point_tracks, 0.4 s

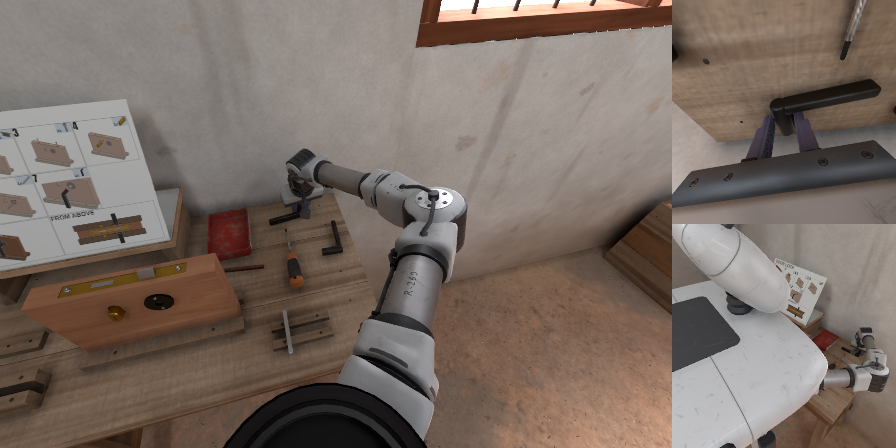R -109 -53 906, -14 38 91, -92 29 -26, 28. Base. Camera 639, 0 -69 -73
0: (300.8, 186.7, 0.797)
1: (306.8, 203.7, 0.913)
2: (292.0, 208.0, 0.900)
base: (0.000, 0.000, 0.000)

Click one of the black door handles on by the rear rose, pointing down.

0: (300.6, 185.1, 0.792)
1: (302.3, 203.6, 0.905)
2: (296.1, 205.4, 0.900)
